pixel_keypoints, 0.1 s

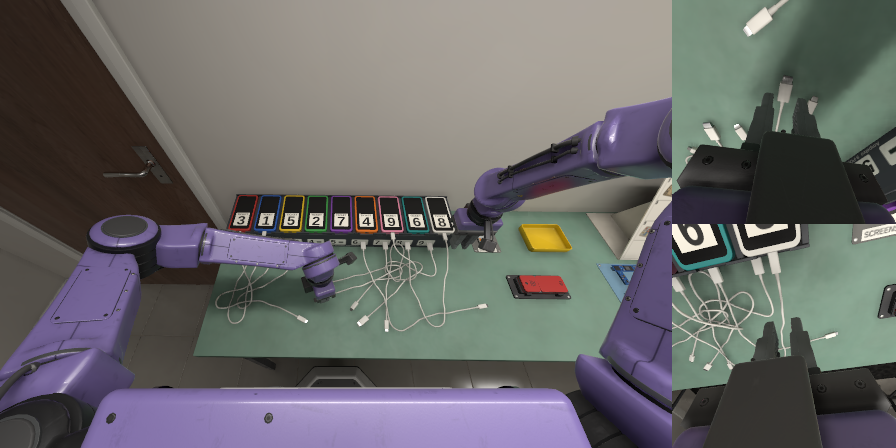R 335 51 684, 0 57 82, 100 1 -1, 18. L -39 197 718, 0 58 82, -33 -77 54, 25. Base. Head 0 55. Camera 1542, 0 -57 -82

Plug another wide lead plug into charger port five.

R642487500 L484582534484595529489617531 B500500500
